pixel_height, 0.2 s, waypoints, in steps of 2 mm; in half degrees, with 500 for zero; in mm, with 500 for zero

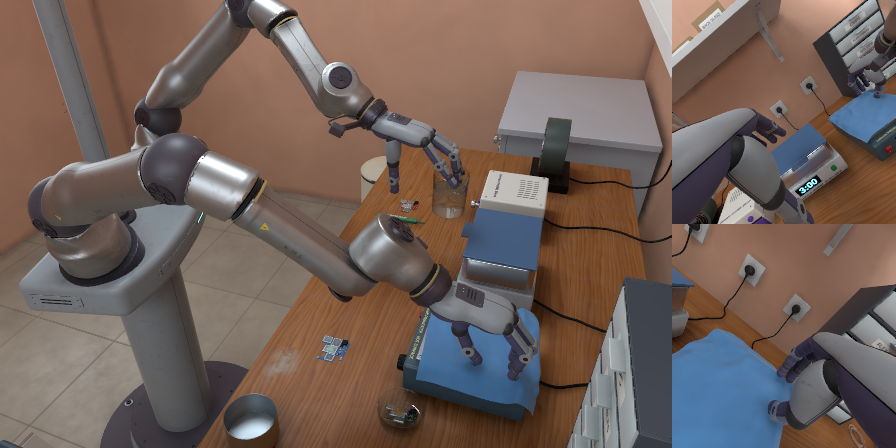R 217 608 551, 23 97 -9, 92 -25 -31, 37, tips 17 26 136, 25 79 138, 6 80 138, -14 80 134. L 153 494 889, 31 94 -15, -84 35 41, 106, tips 16 12 136, 28 -115 137, 6 -115 138, -18 -116 134. Camera 1455, -2 55 84, 100 3 0

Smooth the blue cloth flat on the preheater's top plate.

R491357421500504503504t500496500i500500500m500500500r500500500 L423182481t500500501i500500500m500500500r500500500
